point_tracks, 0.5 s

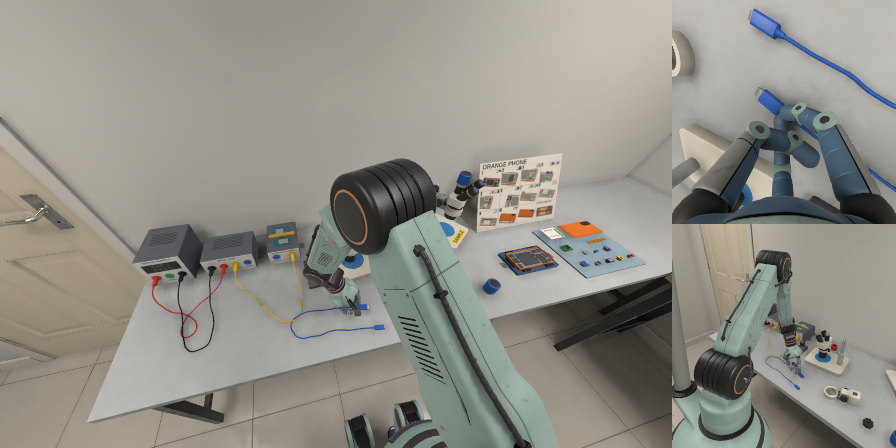R 65 274 750, 42 64 64, -91 32 28, 10, tips 0 27 99, 5 0 145, -6 0 145. Base. Camera 1498, 0 -71 -70
0: (339.7, 288.4, 0.673)
1: (358.5, 303.9, 0.745)
2: (350.2, 305.8, 0.754)
3: (0.000, 0.027, 0.099)
4: (0.005, 0.000, 0.145)
5: (-0.006, 0.000, 0.145)
base: (0.000, 0.000, 0.000)

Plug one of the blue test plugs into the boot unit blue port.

0: (338.4, 286.4, 0.665)
1: (357.0, 302.3, 0.737)
2: (349.7, 304.0, 0.745)
3: (0.000, 0.026, 0.098)
4: (-0.004, 0.001, 0.140)
5: (0.003, 0.001, 0.141)
